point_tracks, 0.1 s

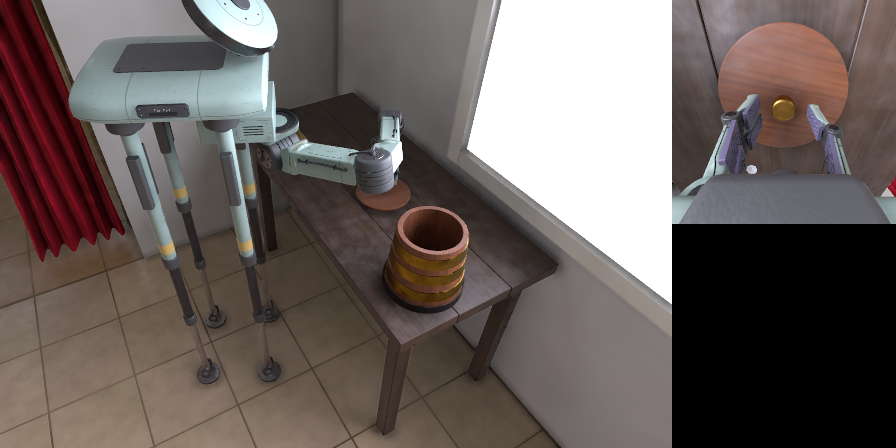R 168 -149 1670, -1 73 69, -87 33 -36, 60. Base. Camera 1103, 1 -73 -69
0: (385.5, 152.3, 1.588)
1: (392.2, 177.2, 1.685)
2: (373.1, 184.0, 1.656)
base: (0.000, 0.000, 0.000)

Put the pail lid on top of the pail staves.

0: (385.0, 156.7, 1.600)
1: (391.8, 181.2, 1.697)
2: (372.8, 188.1, 1.668)
